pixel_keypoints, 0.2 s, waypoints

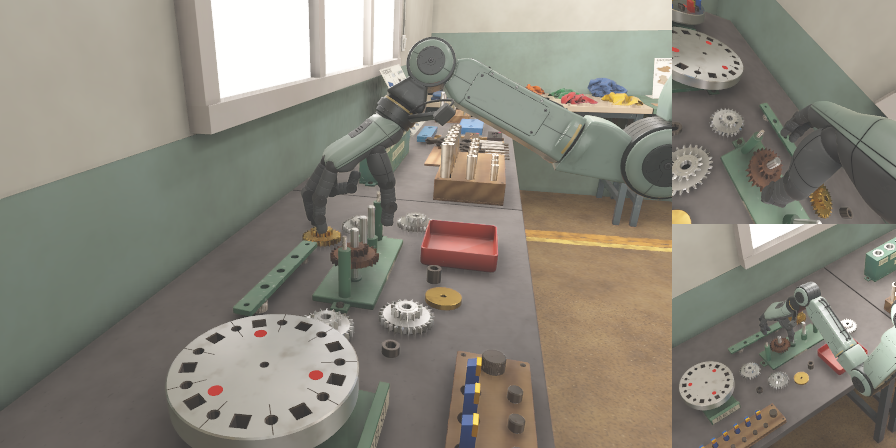R 29 -9 767, 2 93 37, -99 7 -14, 89, tips 20 2 149, 31 110 150, 8 110 150, -14 48 80. Base. Camera 395, -1 -93 -37

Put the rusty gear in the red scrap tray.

R517404513548509509485514515t500501500i500500500m500500500r500500500 B500500500
